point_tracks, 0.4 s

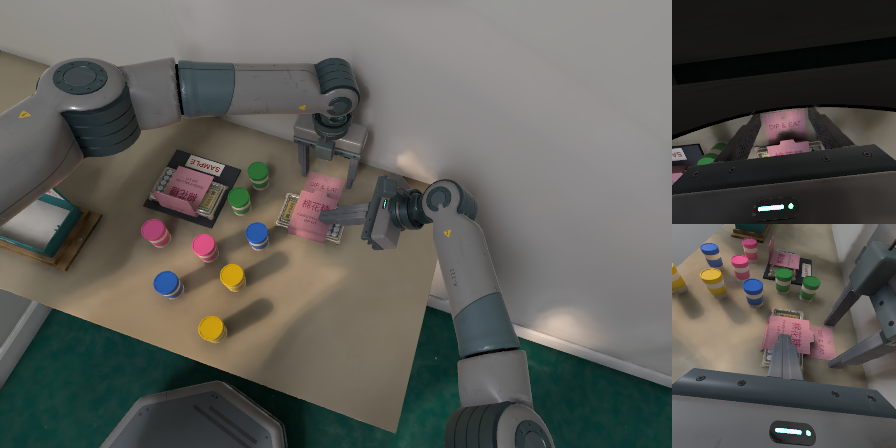R -17 -13 810, -76 6 64, 28 -87 41, 0. L -18 -104 873, -6 42 90, 96 28 -7, 88. Base. Camera 1566, 6 -42 -91
0: (376.0, 211.7, 0.733)
1: (324.8, 220.6, 0.806)
2: (327.7, 212.0, 0.815)
10: (329.1, 140.7, 0.764)
11: (350.7, 181.5, 0.869)
12: (302.6, 167.8, 0.876)
base: (0.000, 0.000, 0.000)

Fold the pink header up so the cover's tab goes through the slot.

0: (375.2, 212.5, 0.736)
1: (324.4, 221.7, 0.810)
2: (327.4, 212.9, 0.818)
10: (329.0, 142.4, 0.771)
11: (350.5, 182.4, 0.876)
12: (302.8, 168.7, 0.884)
